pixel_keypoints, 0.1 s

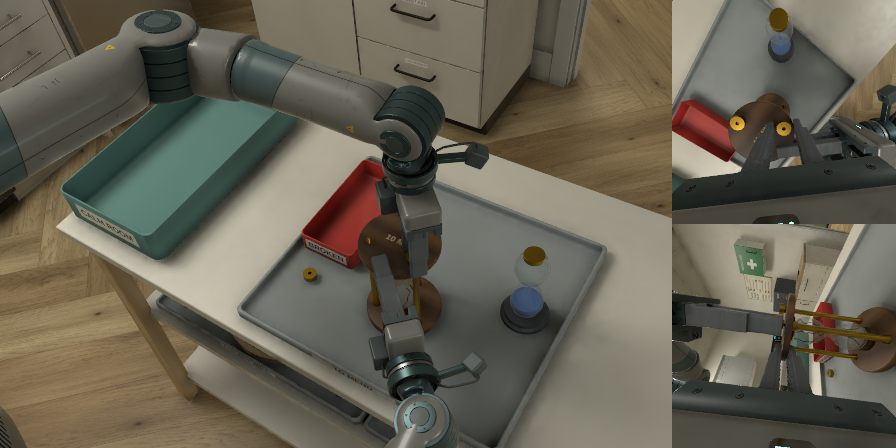R 67 65 1033, -18 -74 65, 11 64 76, 10. L 115 48 1013, 11 64 76, 18 74 -65, 35. Base. Camera 1015, -11 -64 -76

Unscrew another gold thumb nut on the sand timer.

R563665500543559504544571497 L574465500577561506577531494 B500500500
